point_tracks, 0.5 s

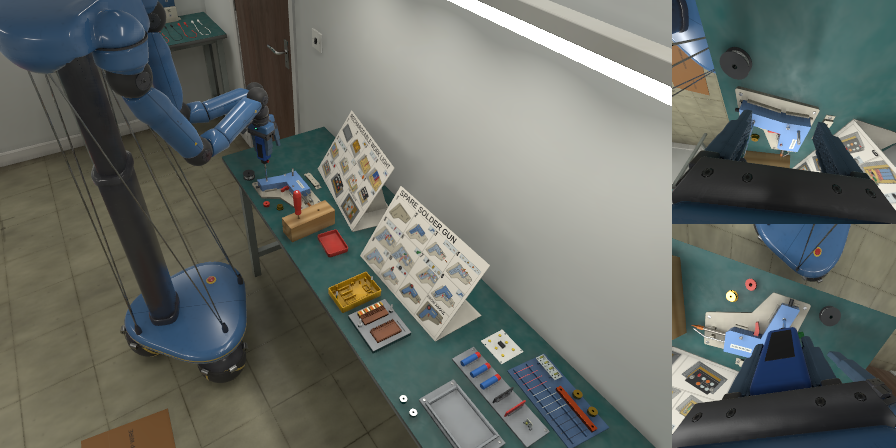R -284 -291 1913, -1 73 68, -85 -37 38, 46. L -285 -327 2049, 18 91 38, 87 -33 36, 81. Base. Camera 1289, 1 -73 -68
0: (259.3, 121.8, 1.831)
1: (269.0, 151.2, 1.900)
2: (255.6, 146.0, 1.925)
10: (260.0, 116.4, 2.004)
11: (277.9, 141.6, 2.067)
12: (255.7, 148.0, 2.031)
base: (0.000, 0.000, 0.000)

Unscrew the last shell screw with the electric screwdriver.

0: (259.5, 123.6, 1.835)
1: (268.2, 152.5, 1.906)
2: (256.8, 148.0, 1.928)
10: (260.3, 116.5, 2.005)
11: (278.1, 141.7, 2.068)
12: (255.9, 148.1, 2.032)
